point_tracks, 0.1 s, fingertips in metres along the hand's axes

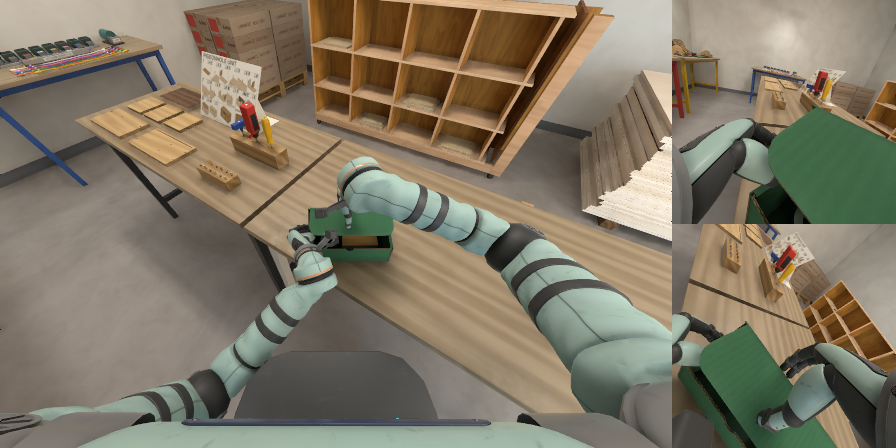R 24 -23 564, 3 63 77, -16 -76 63, 56, tips 12 5 104, 18 74 105, 3 73 105. L -73 16 629, 31 -28 91, 93 29 -23, 5, tips 9 -31 104, 17 -49 106, 4 -48 105. Base. Head 0 49. Camera 609, 0 -62 -78
0: (344.5, 175.7, 0.471)
1: (347.4, 225.4, 0.539)
2: (341.8, 203.0, 0.588)
3 thumb: (0.012, 0.005, 0.104)
4 index: (0.018, 0.074, 0.105)
5 middle: (0.003, 0.073, 0.105)
10: (287.3, 244.5, 0.521)
11: (313.0, 230.0, 0.627)
12: (305.0, 227.4, 0.632)
13 thumb: (0.009, -0.031, 0.104)
14 index: (0.017, -0.049, 0.106)
15 middle: (0.004, -0.048, 0.105)
base: (0.000, 0.000, 0.000)
head: (0.001, 0.854)

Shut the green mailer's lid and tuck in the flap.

0: (344.5, 175.9, 0.471)
1: (347.3, 225.6, 0.540)
2: (341.7, 203.3, 0.588)
5 middle: (0.003, 0.074, 0.105)
10: (287.3, 244.4, 0.521)
11: (314.8, 230.6, 0.625)
12: (303.2, 226.7, 0.634)
13 thumb: (0.011, -0.024, 0.104)
14 index: (0.017, -0.056, 0.105)
15 middle: (0.004, -0.055, 0.105)
